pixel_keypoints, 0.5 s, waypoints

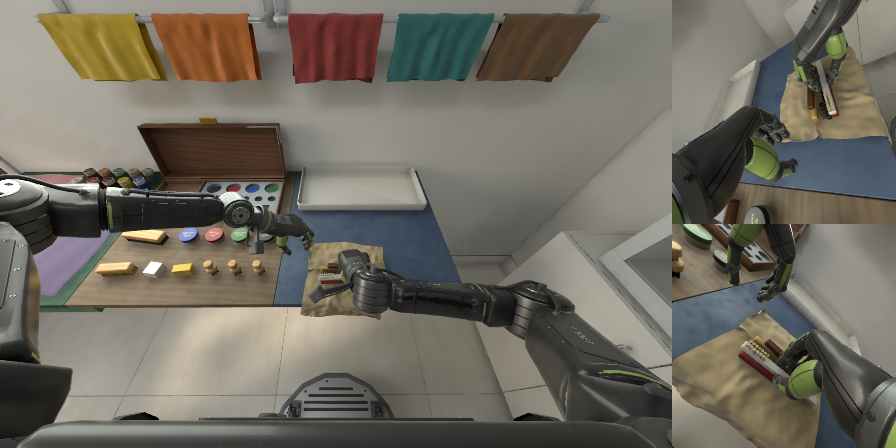R 27 144 631, -3 54 84, -18 -83 53, 10, tips 16 35 124, 21 61 125, 4 60 125, -13 56 122, -28 57 109. L -113 71 652, 3 65 76, -91 33 -24, 35, tips 15 -22 125, 21 -72 126, 4 -72 125, -12 -73 121, -28 -74 110. Base. Head 0 49. Camera 1404, 0 -66 -75

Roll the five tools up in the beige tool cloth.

R512550504510581508508570499t500506498i500496498m500498499r500500500l500499500 L453492506452536507468528504t500500500i500500500m500500500r500500500l500500500
